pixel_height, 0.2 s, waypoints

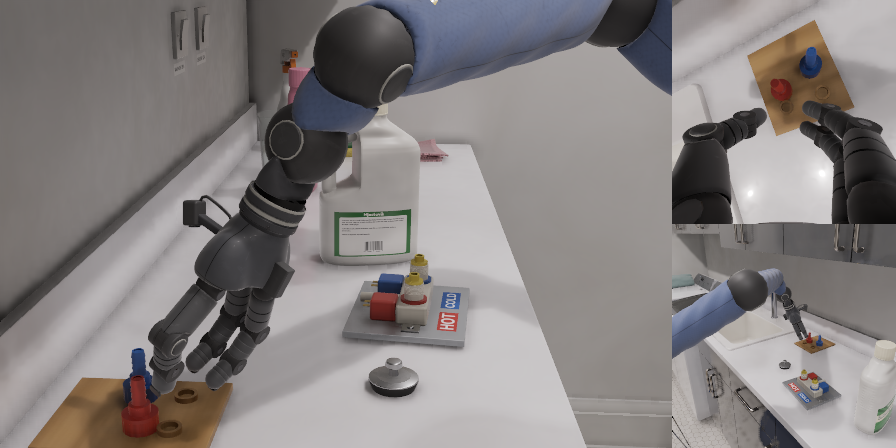R -148 387 762, -46 89 2, 47 23 85, 45, tips 0 -35 177, 15 33 178, -15 33 178. Base. Camera 469, 0 29 96, 100 0 0

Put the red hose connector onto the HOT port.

R182369080499500493501t500500500i500500500m500501500 B500500500
